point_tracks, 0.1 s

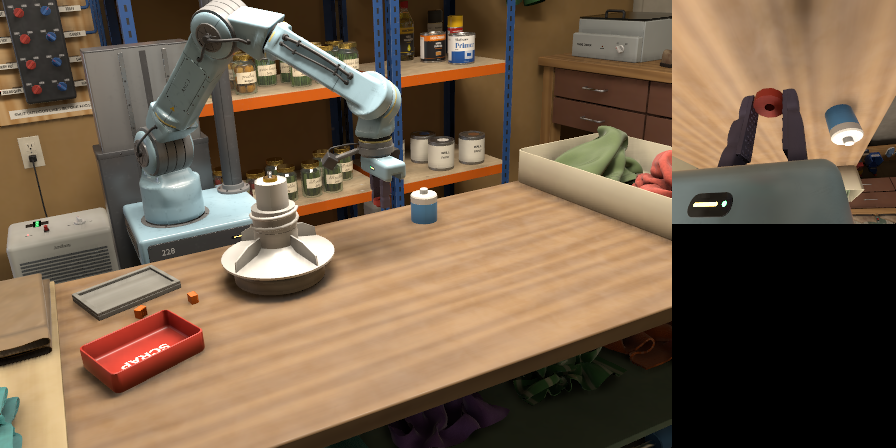R 82 -53 1246, 6 93 37, -42 -31 85, 25. Base. Camera 521, -6 -93 -37
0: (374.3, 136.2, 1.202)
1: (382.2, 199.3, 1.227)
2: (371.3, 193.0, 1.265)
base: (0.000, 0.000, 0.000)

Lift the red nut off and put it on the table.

0: (396.4, 152.0, 1.234)
1: (401.0, 212.8, 1.261)
2: (396.0, 207.2, 1.293)
